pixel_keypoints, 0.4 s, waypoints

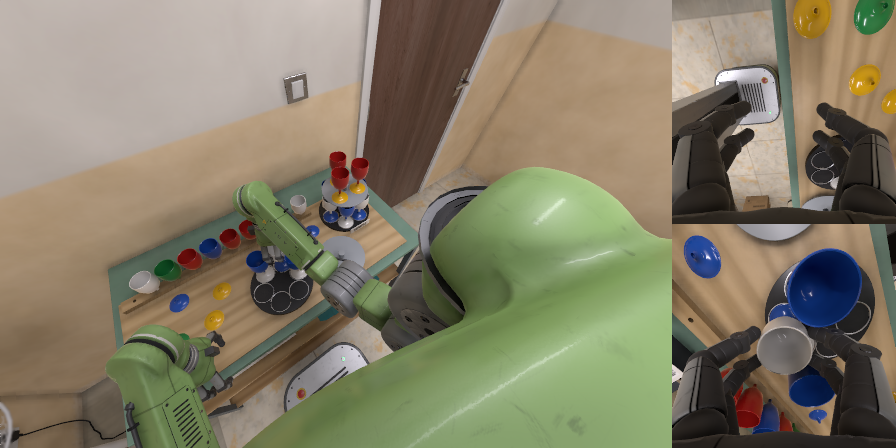R -199 83 750, 0 57 82, 10 82 -56, 51, tips 19 -33 146, 18 34 146, -18 34 146, -18 -33 146. L -297 353 560, 0 57 82, -47 -72 50, 73, tips 18 44 147, 18 -44 146, -18 -45 147, -18 44 146. Base. Camera 1622, 0 -57 -82

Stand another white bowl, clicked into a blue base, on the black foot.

R431476482443494493437529474t499489501i500510500m500510500r500489500 L356704500378679503385742496i500500500m500500500r500500500 B500500500
